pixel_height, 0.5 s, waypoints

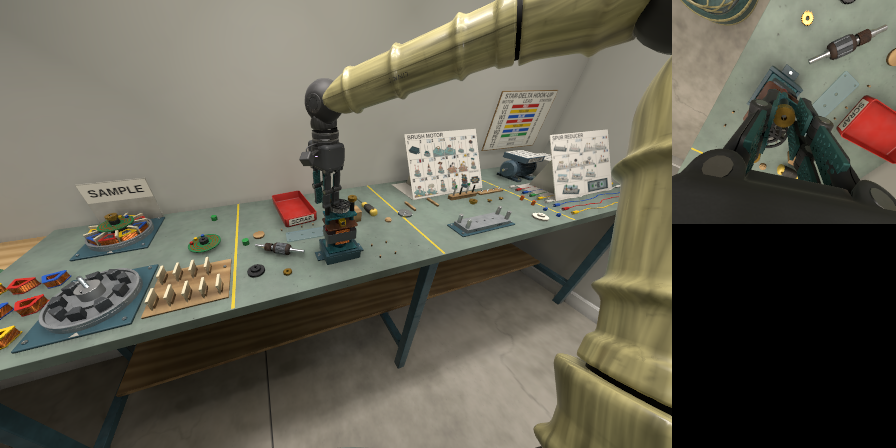R -25 273 554, 0 100 1, -63 -1 78, 22. Base. Head -15 33. Camera 479, 0 54 84, 100 0 0

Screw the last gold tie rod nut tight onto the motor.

R326197203500620501478 B500500500 E499500
